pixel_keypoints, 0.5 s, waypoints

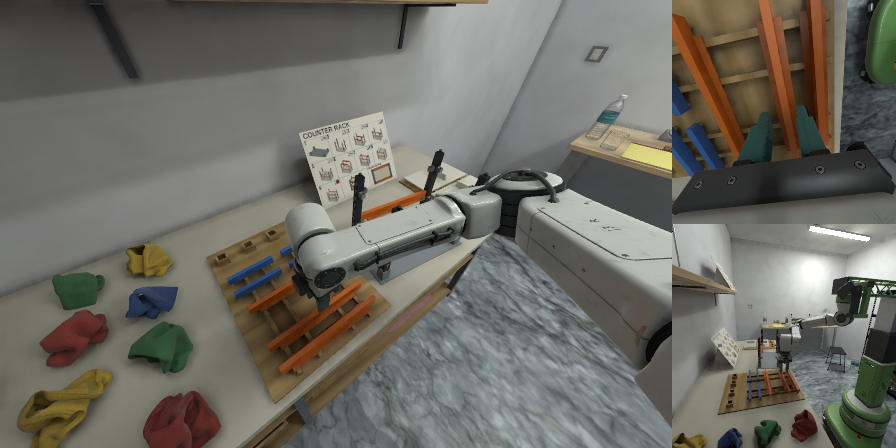R -42 175 537, 0 73 68, 61 54 -58, 32. Base. Head -37 43. Camera 595, 0 -73 -68

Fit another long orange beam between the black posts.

R479588582476616568488640572 B500500500 E500499
